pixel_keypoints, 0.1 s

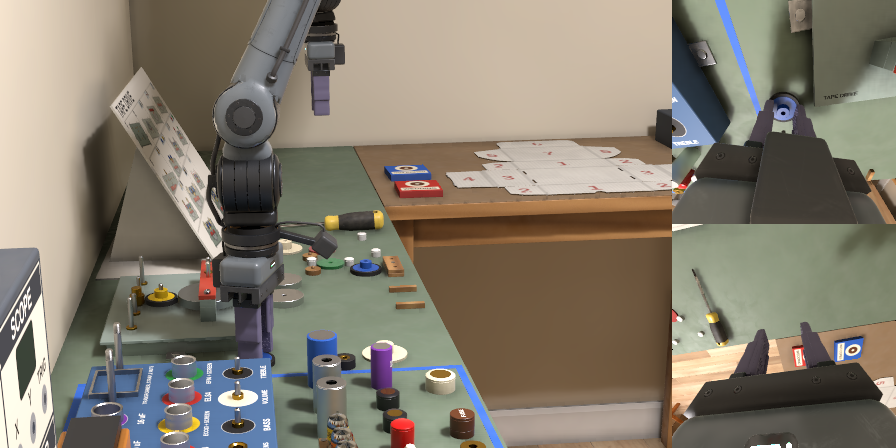R -29 -219 2043, 2 96 27, -9 -27 96, 46. L -97 150 1332, 2 96 27, 26 -27 93, 30. Base. Camera 526, -2 -96 -27

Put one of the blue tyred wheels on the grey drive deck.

R482227500 L416541500422677490417686510
